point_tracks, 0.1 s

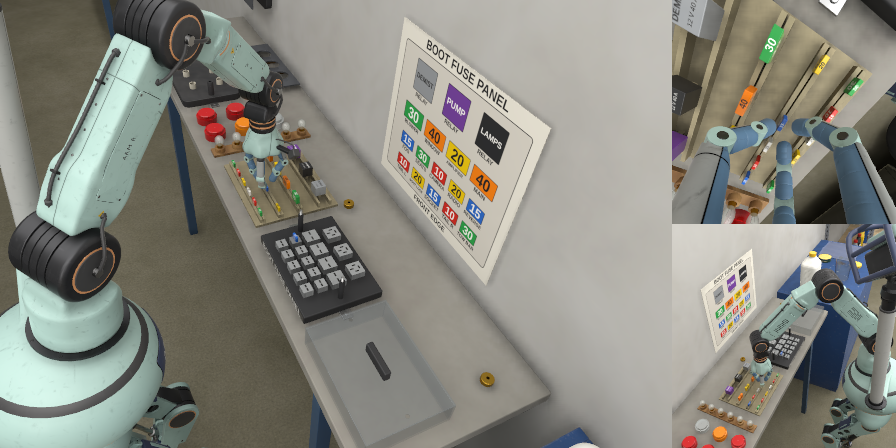R -174 -111 1291, -6 72 69, -90 26 -35, 21, tips 0 -19 147, 16 9 147, -16 9 146. Base. Camera 1753, 7 -72 -69
0: (262.1, 136.8, 1.208)
1: (271.7, 175.7, 1.298)
2: (255.9, 179.6, 1.284)
3: (0.000, -0.019, 0.147)
4: (0.016, 0.009, 0.147)
5: (-0.016, 0.009, 0.146)
base: (0.000, 0.000, 0.000)

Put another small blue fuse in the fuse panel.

0: (262.1, 138.3, 1.211)
1: (271.8, 177.0, 1.301)
2: (255.9, 180.9, 1.286)
5: (-0.017, 0.009, 0.147)
